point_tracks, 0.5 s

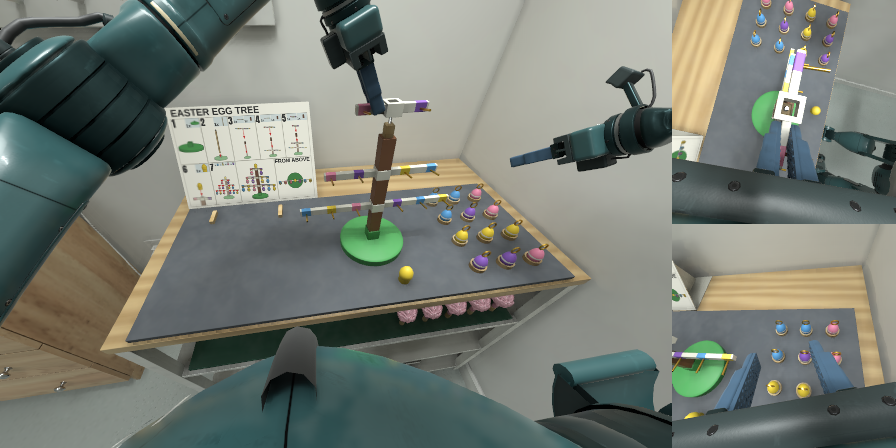R 401 -138 466, -30 0 96, 92 -28 28, 56. L 66 -200 373, 41 60 68, 17 69 -71, 9. Base. Camera 1340, 0 -72 -70
0: (613.5, 135.4, 0.351)
1: (515.2, 160.4, 0.455)
2: (540.0, 153.4, 0.477)
10: (347.7, 13.4, 0.291)
11: (377.3, 105.7, 0.363)
12: (372.1, 100.3, 0.383)
base: (0.000, 0.000, 0.000)

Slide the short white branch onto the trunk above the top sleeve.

0: (613.6, 135.4, 0.351)
1: (515.3, 160.5, 0.455)
2: (540.1, 153.4, 0.477)
10: (347.3, 26.6, 0.299)
11: (375.5, 113.2, 0.375)
12: (372.0, 109.2, 0.389)
